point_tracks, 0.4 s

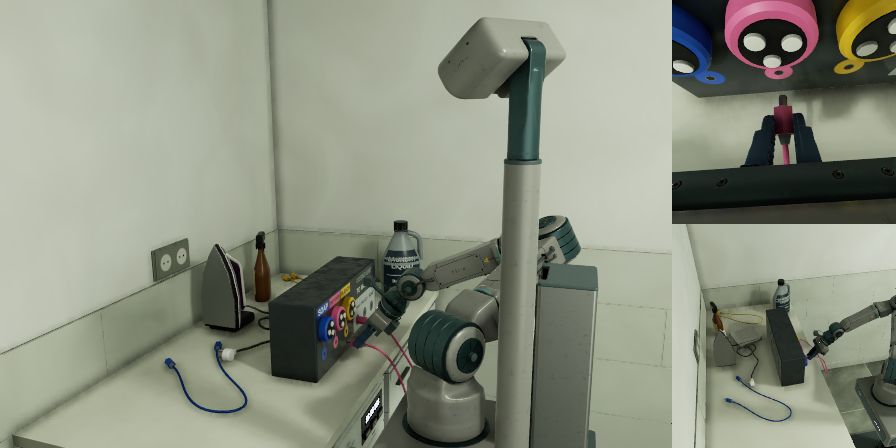R 63 308 1595, -58 71 39, 36 -21 91, 18. Base. Camera 698, -2 -98 -20
0: (386.7, 310.1, 1.547)
1: (356.4, 342.9, 1.577)
2: (361.1, 337.3, 1.612)
base: (0.000, 0.000, 0.000)

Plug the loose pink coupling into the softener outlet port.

0: (381.1, 309.7, 1.552)
1: (352.4, 341.4, 1.590)
2: (354.9, 338.5, 1.608)
